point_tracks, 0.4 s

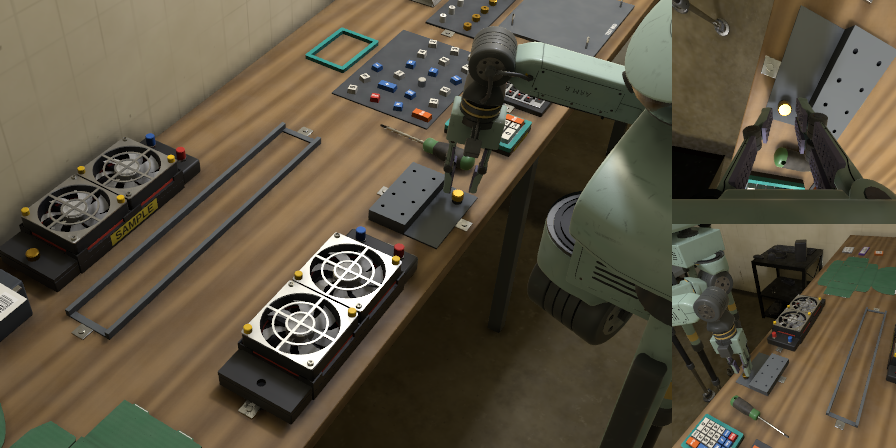R 212 -75 1503, -9 71 70, -97 -21 9, 29. Base. Camera 1025, 1 -73 -68
0: (475.4, 122.1, 1.419)
1: (475.8, 181.4, 1.501)
2: (446.9, 175.4, 1.505)
base: (0.000, 0.000, 0.000)

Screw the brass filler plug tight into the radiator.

0: (469.0, 120.7, 1.421)
1: (471.2, 173.4, 1.513)
2: (447.9, 183.0, 1.494)
